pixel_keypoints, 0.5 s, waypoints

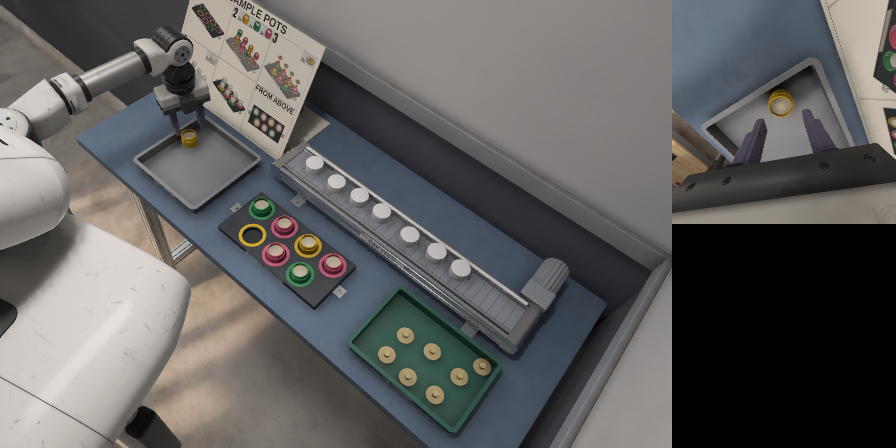R -352 -236 1265, -8 57 82, 85 -39 35, 50. Base. Camera 1004, 8 -57 -82

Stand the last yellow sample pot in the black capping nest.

R344298513338362512366349512 B500500500
